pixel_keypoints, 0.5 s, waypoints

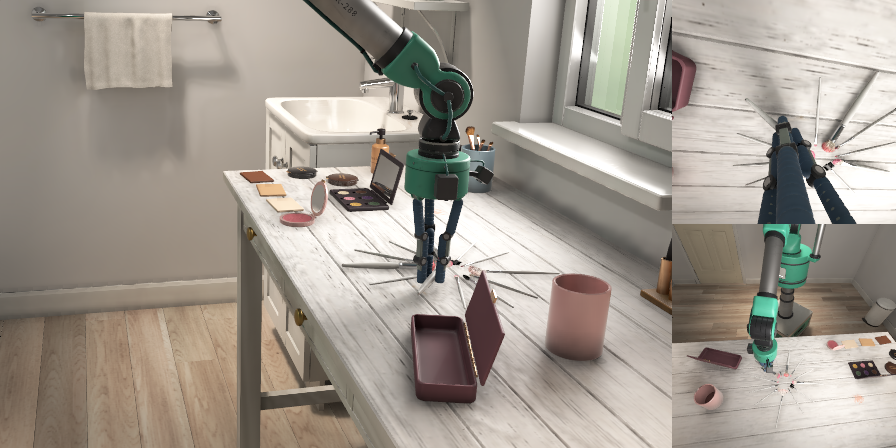R 153 80 1396, -3 95 30, -92 -15 36, 19. Camera 529, 4 -95 -30

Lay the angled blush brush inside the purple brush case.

R602393448606508450587503449
